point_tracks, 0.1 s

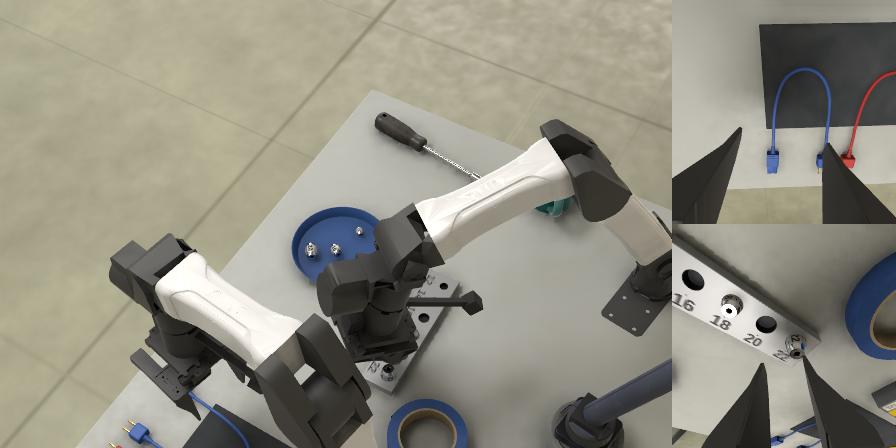R 81 180 1393, -18 64 74, 32 75 -57, 34. L -158 229 1299, 5 63 78, -71 57 -42, 75. Camera 1282, -6 -60 -80
0: (411.4, 299.2, 1.304)
1: (384.8, 332.5, 1.409)
2: (398.2, 363.7, 1.378)
10: (203.6, 346.3, 1.206)
11: (190.3, 416.9, 1.280)
12: (244.0, 371.3, 1.319)

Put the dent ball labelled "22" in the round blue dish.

0: (410.9, 301.0, 1.305)
1: (383.8, 334.3, 1.410)
2: (397.2, 365.5, 1.379)
